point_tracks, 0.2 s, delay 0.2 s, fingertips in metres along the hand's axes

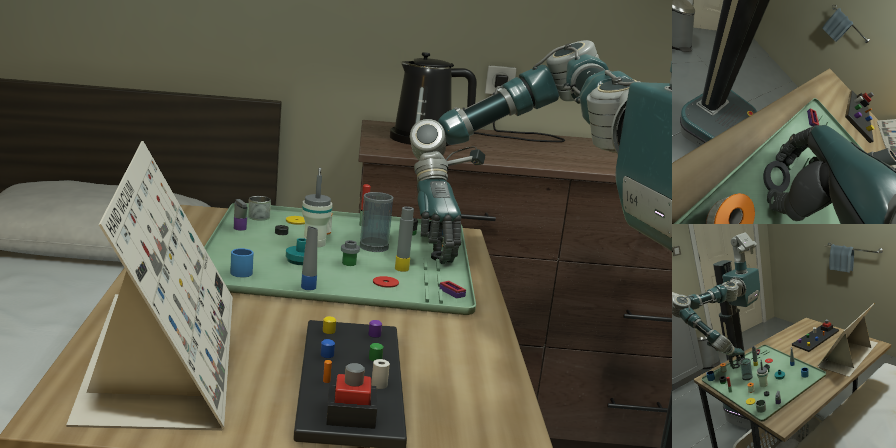R 206 53 1834, -7 95 30, 22 31 -92, 39, tips 15 20 124, 24 71 126, 7 78 126, -10 40 66, -22 39 59. Base. Camera 615, 7 -95 -31
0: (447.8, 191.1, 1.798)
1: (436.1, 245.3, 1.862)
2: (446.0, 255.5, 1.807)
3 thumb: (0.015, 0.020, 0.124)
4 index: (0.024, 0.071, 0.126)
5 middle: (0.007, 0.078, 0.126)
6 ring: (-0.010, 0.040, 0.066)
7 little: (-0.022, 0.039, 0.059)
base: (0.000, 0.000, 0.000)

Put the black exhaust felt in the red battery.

0: (447.6, 192.0, 1.800)
1: (436.2, 246.1, 1.862)
2: (445.4, 256.0, 1.811)
3 thumb: (0.015, 0.019, 0.124)
4 index: (0.024, 0.070, 0.126)
5 middle: (0.007, 0.071, 0.125)
7 little: (-0.021, 0.039, 0.059)
